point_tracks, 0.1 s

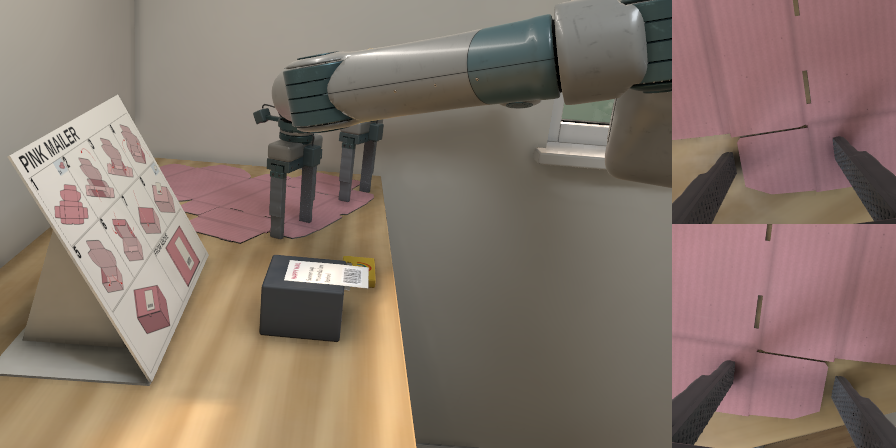R 43 -74 1702, -10 95 29, 44 -22 87, 100. L -84 -1 1451, -7 94 34, 45 -27 85, 100. Base. Camera 475, 8 -95 -31
0: (359.8, 137.4, 1.667)
1: (342.7, 195.2, 1.649)
2: (365.0, 185.3, 1.754)
10: (294.1, 162.0, 1.410)
11: (305.9, 214.2, 1.502)
12: (274.9, 231.4, 1.400)
base: (0.000, 0.000, 0.000)

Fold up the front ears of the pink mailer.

0: (358.7, 138.3, 1.664)
1: (341.3, 196.0, 1.644)
2: (363.7, 187.0, 1.749)
10: (294.8, 162.7, 1.414)
11: (307.2, 213.9, 1.508)
12: (276.2, 232.3, 1.406)
base: (0.000, 0.000, -0.001)
